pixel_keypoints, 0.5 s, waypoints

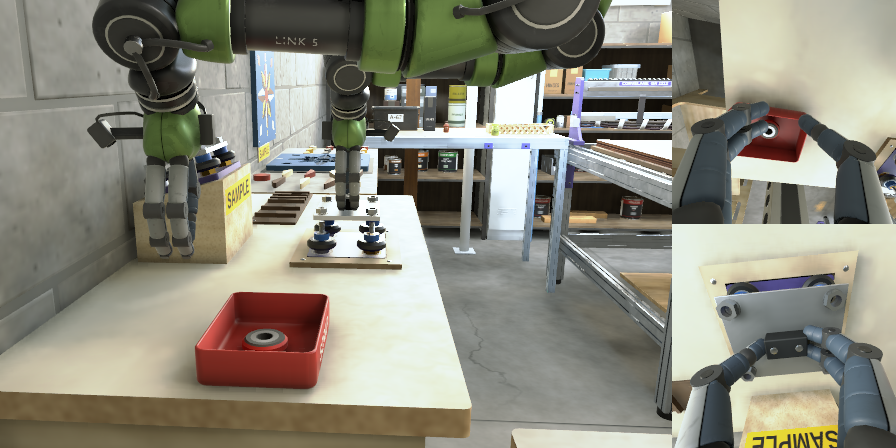R 22 -45 1011, 0 98 21, -7 21 -98, 37, tips 0 -25 144, 12 29 146, -12 29 146. L -170 14 634, 0 97 24, 0 -24 97, 32, tips 0 25 145, 12 -25 146, -12 -25 147. Base. Camera 291, 0 -97 -24

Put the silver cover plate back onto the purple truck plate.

R512364502512464495511470509t500534483i500469489m500470489 L338353500t500500500i500500500m500500500 B500500500
